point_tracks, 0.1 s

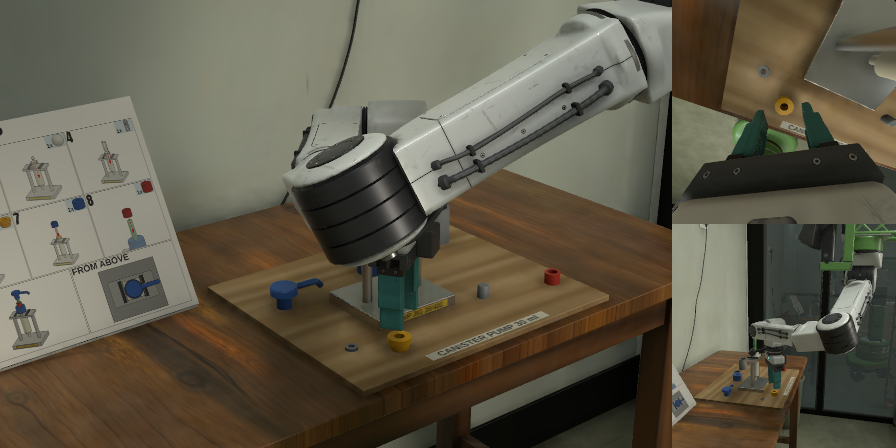R 77 104 1357, 2 93 37, 34 -35 87, 50. Base. Camera 663, -1 -93 -37
0: (398.5, 216.3, 1.312)
1: (389.7, 320.2, 1.326)
2: (406.4, 296.2, 1.387)
base: (0.000, 0.000, 0.000)

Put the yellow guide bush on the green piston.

0: (398.7, 225.2, 1.316)
1: (389.7, 328.7, 1.331)
2: (406.3, 304.4, 1.391)
